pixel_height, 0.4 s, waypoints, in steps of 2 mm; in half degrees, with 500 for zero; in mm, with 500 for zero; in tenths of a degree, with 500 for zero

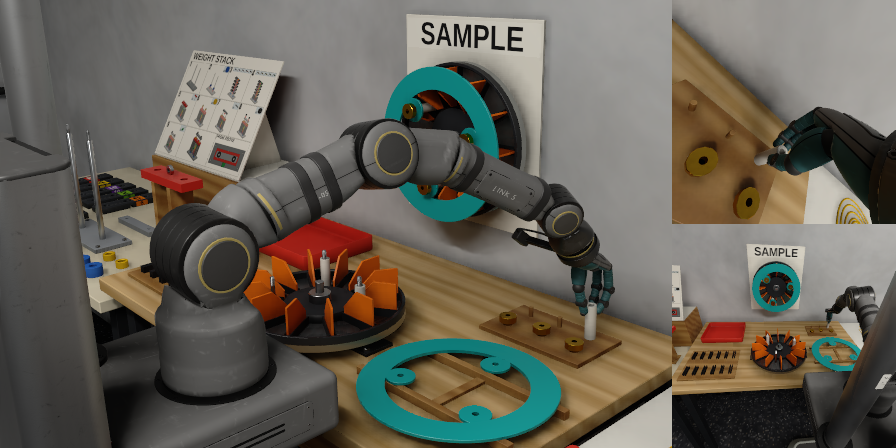R 388 565 1228, 0 100 0, 83 0 56, 10, tips 13 26 105, 18 49 105, 4 50 106. Base. Camera 1430, -1 31 95, 100 4 0

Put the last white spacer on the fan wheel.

R579253477500500500490t500508498i500496499m500495498 B500500500
